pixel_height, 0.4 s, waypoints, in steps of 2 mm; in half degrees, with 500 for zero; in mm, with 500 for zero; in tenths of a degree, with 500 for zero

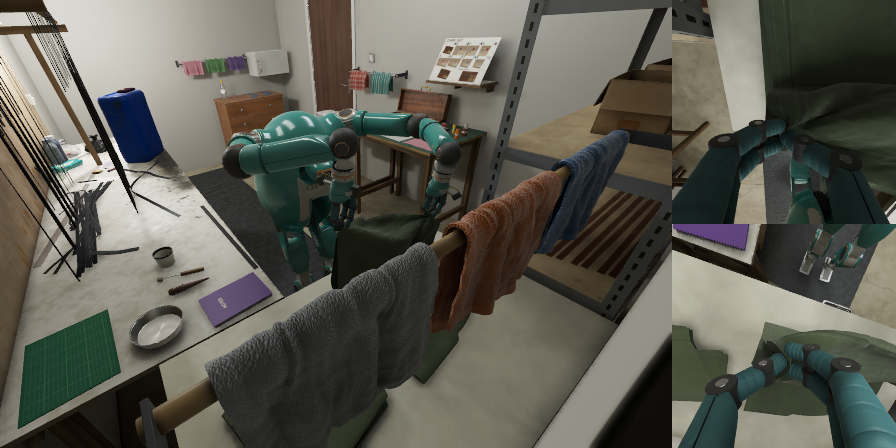R -6 461 710, -5 100 6, 54 -2 84, 0, tips 0 -5 142, 12 8 145, -12 7 145. L 308 572 925, -9 98 14, -81 1 -58, 0, tips 0 5 142, 12 -7 145, -12 -8 145. Base. Camera 1554, -3 54 84, 100 5 0

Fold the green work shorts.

R341223546t500516491i500485493m500486493 L428212491t500485491i500513494m500515494 B500500500
